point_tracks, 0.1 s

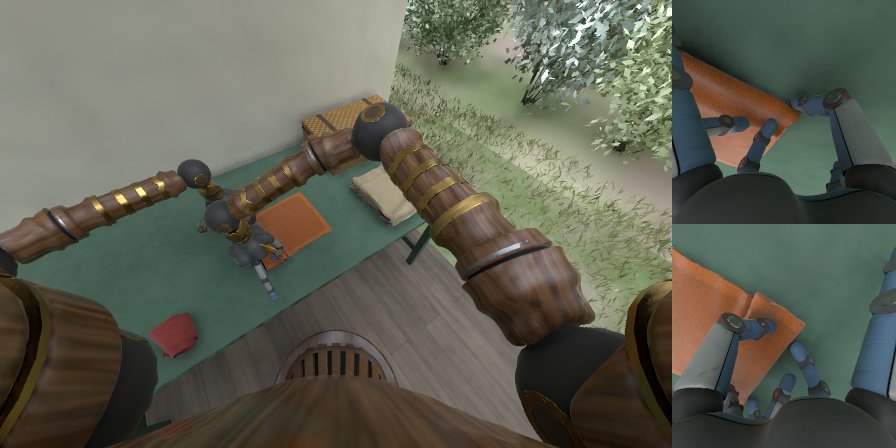R -248 127 792, 11 51 85, -92 38 -11, 37, tips 0 -28 179, 146 0 158, 0 28 179, -145 0 159. L -363 1 876, 13 50 85, -91 39 -9, 36, tips 0 28 179, 146 0 157, 0 -28 179, -146 0 158. Base. Head 0 56. Camera 1553, 0 -55 -83
0: (250.3, 244.2, 0.690)
1: (272.5, 255.7, 0.796)
2: (257.3, 262.1, 0.789)
3: (0.000, -0.028, 0.179)
4: (0.146, 0.000, 0.158)
5: (0.000, 0.028, 0.179)
6: (-0.145, 0.000, 0.159)
10: (225.3, 205.7, 0.773)
11: (235.3, 226.1, 0.873)
12: (249.0, 220.4, 0.878)
13: (0.000, 0.028, 0.179)
14: (0.146, 0.000, 0.157)
15: (0.000, -0.028, 0.179)
16: (-0.146, 0.000, 0.158)
base: (0.000, 0.000, 0.000)
head: (0.005, 0.979)

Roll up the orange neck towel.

0: (250.7, 244.7, 0.692)
1: (272.7, 256.0, 0.798)
2: (257.6, 262.4, 0.791)
6: (-0.147, 0.000, 0.157)
10: (225.5, 206.2, 0.775)
11: (235.4, 226.4, 0.875)
12: (249.1, 220.8, 0.880)
14: (0.146, 0.000, 0.158)
16: (-0.146, 0.000, 0.157)
